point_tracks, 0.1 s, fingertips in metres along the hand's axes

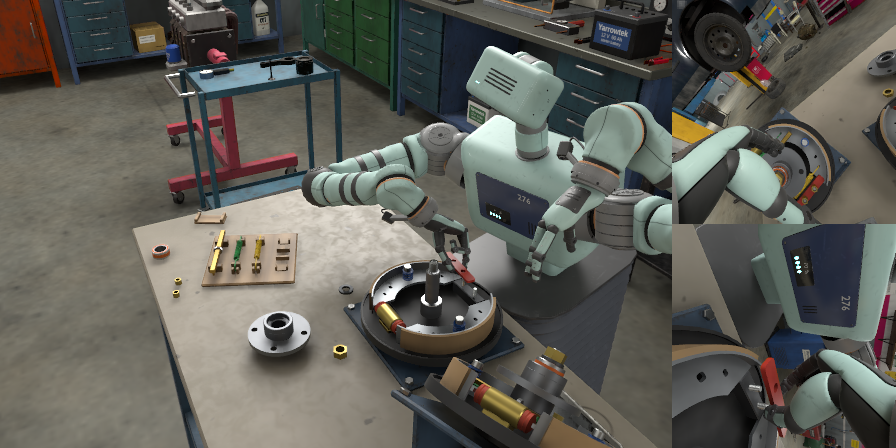R 241 82 1211, 22 97 -4, 94 -20 28, 6, tips 13 26 104, 14 53 105, 5 38 53. L 318 51 900, 4 86 51, 77 -35 53, 81, tips 13 10 103, 18 -89 104, 3 -90 105. Base. Camera 814, -3 -86 -51
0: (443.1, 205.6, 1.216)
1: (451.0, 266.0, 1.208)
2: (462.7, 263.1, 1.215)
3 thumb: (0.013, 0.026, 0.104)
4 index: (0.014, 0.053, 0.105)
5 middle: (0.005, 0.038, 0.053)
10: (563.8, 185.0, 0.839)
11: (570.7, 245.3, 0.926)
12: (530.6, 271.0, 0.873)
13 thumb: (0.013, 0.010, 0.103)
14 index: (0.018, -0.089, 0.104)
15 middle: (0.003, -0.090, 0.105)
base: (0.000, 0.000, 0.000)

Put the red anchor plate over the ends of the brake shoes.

0: (452.5, 215.6, 1.209)
1: (464.8, 275.6, 1.201)
2: (473.3, 272.9, 1.208)
3 thumb: (0.015, 0.039, 0.100)
4 index: (0.015, 0.041, 0.101)
10: (564.2, 185.0, 0.838)
11: (571.1, 245.3, 0.926)
12: (530.9, 271.0, 0.873)
